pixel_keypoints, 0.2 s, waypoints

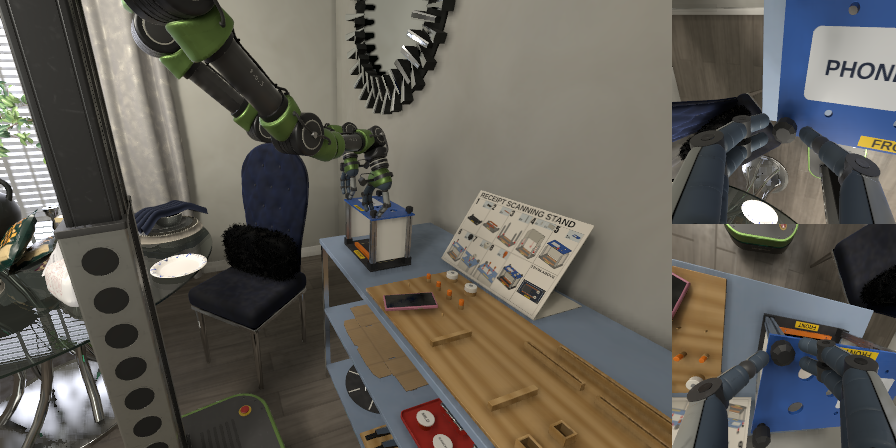R 133 -49 1137, -11 87 49, -59 -45 67, 32, tips 0 -25 145, 12 24 147, -12 24 146. L 52 -129 1358, -5 85 52, 32 51 -80, 33, tips 0 26 146, 12 -24 147, -12 -25 147. Base. Camera 582, -2 -94 -34

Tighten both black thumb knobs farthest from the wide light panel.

R545428512543479512531476487t500501500i500501500m500500500 L517410507517455507506449492t500500500i500500500m500501500 B500500500
